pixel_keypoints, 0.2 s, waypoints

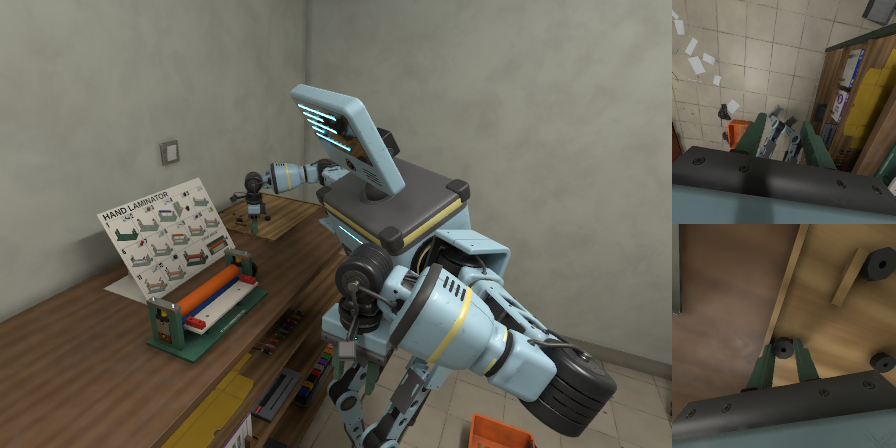R -341 22 1609, -6 91 41, -16 -42 89, 27. L 31 261 645, -5 91 41, -87 -24 43, 48. Base. Camera 719, 5 -91 -41

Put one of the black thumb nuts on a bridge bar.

R418461494419502502419499487 L523643500
